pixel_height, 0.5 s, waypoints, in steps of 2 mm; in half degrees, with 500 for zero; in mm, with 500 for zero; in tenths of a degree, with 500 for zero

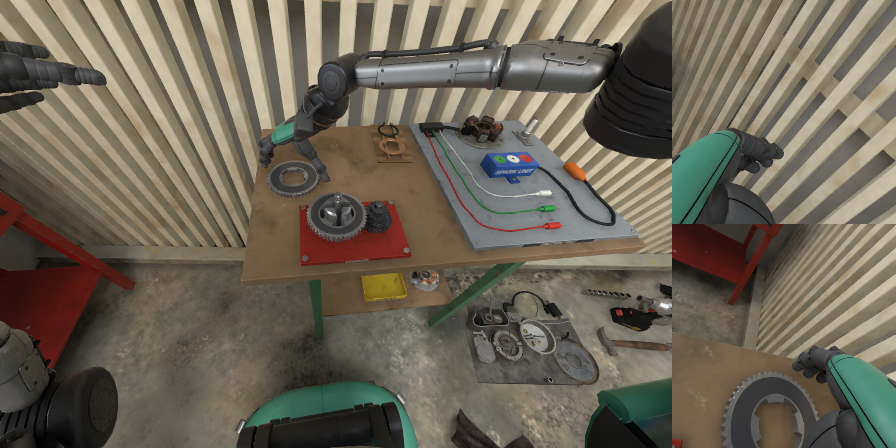R -78 347 402, 5 100 -2, -93 6 37, 96, tips 15 -25 115, 21 119 115, 4 121 115, -13 123 111, -28 118 92. L -317 121 315, 46 34 82, 87 -2 -49, 96, tips 15 12 123, 21 -106 124, 4 -106 125, -13 -107 122, -28 -104 102. Base. Camera 1199, 3 80 60, 100 -3 0

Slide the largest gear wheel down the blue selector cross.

R297179415499500499500t500496498i500502499m500500500r500500500l499502498 L061066539500500500500 B500500500
